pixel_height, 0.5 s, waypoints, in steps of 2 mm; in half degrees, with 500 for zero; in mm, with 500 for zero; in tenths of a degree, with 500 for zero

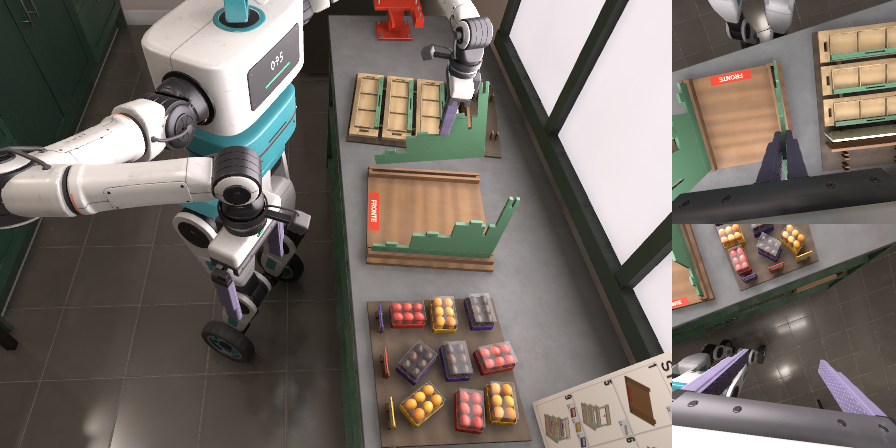R -111 722 434, 0 100 0, -43 0 -90, 128. L 303 805 937, -2 100 1, 9 -1 100, 8. Base. Camera 1816, 3 79 61, 100 -4 0

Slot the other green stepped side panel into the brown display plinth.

R255279547 L442130503500496500492 B500500500
